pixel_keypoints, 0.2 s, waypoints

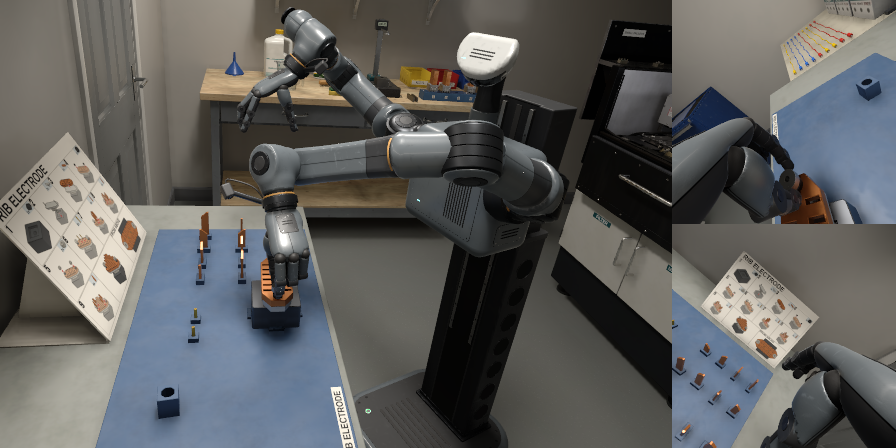R -158 -231 1183, -9 89 45, -97 2 -24, 96, tips 17 -13 122, 29 106 123, 6 107 125, -18 107 121. L -103 112 917, -8 89 45, -41 -45 80, 12, tips 17 -25 124, 25 -63 125, 6 -44 75, -13 -40 66. Base. Camera 650, 9 -89 -45

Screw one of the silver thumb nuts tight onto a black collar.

R434275501457353500408352500 L444505497444586493441596502t501489497i500508497m500500497r500500497 B500500500
